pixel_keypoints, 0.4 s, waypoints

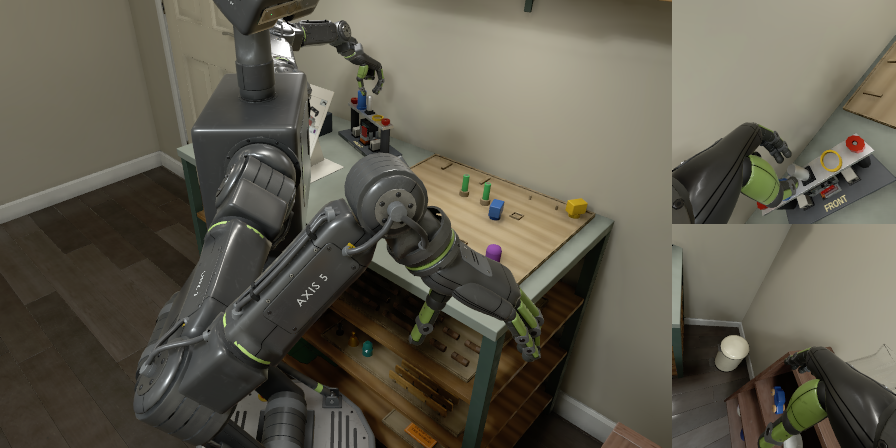R 152 127 608, 1 84 55, 100 0 -2, 96, tips 15 -12 123, 21 106 124, 4 106 125, -13 107 122, -28 104 102. L 112 -439 1756, 2 83 56, -90 26 -35, 28, tips 16 -26 124, 23 -68 125, 6 -68 125, -10 -41 64, -22 -40 58. Base. Camera 801, -1 -84 -55

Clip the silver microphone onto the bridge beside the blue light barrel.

R646538500581665500682665500t500500500 L527244498522300499532297497t500500500i500499500m500500500r500500502l500500500 B500500500
